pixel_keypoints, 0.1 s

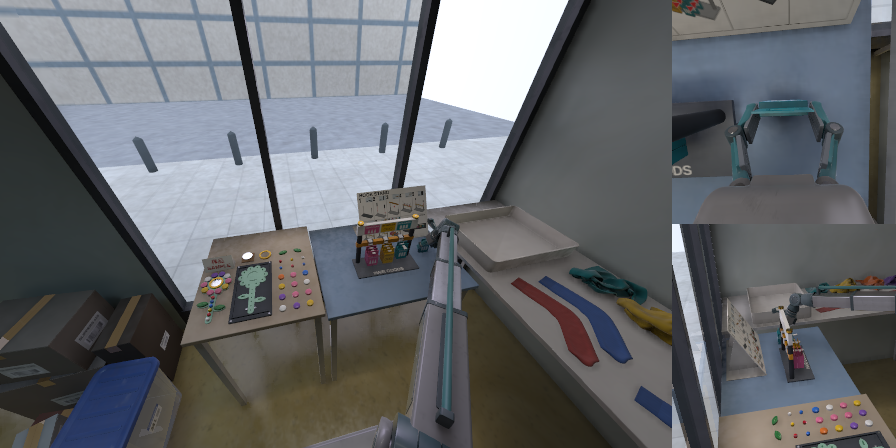R 481 117 1207, -9 43 90, 98 -11 15, 64. Base. Camera 823, 0 -80 -60

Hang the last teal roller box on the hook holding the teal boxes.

R598518500581532501594529499 B500500500
